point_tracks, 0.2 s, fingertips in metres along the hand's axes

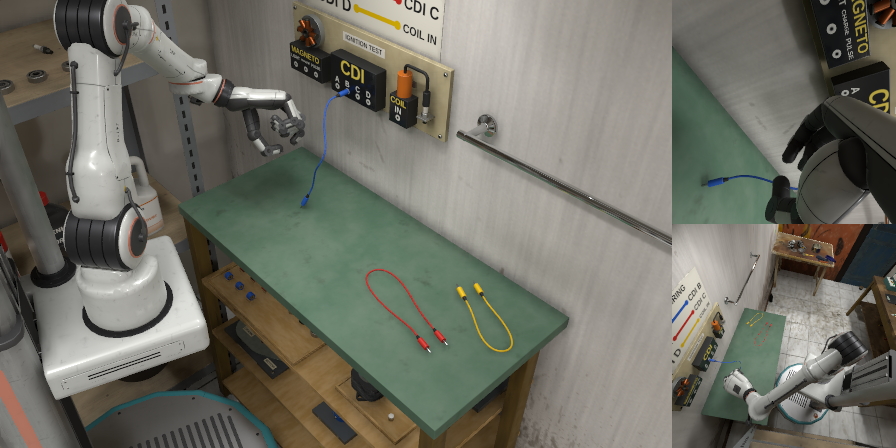R -112 -179 1612, 46 85 25, 80 -52 31, 9, tips 24 45 155, 25 89 157, 9 62 105, -14 57 94, -30 56 84. Base. Camera 1049, -2 -78 -63
0: (264.0, 103.5, 1.582)
1: (283.4, 151.3, 1.607)
2: (293.2, 145.5, 1.616)
3 thumb: (0.024, 0.045, 0.155)
4 index: (0.025, 0.089, 0.157)
5 middle: (0.009, 0.062, 0.105)
6 ring: (-0.014, 0.057, 0.094)
7 little: (-0.030, 0.056, 0.084)
base: (0.000, 0.000, 0.000)

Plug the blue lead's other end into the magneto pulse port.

0: (259.9, 119.0, 1.615)
1: (282.9, 164.1, 1.630)
2: (291.2, 158.2, 1.644)
4 index: (0.024, 0.089, 0.157)
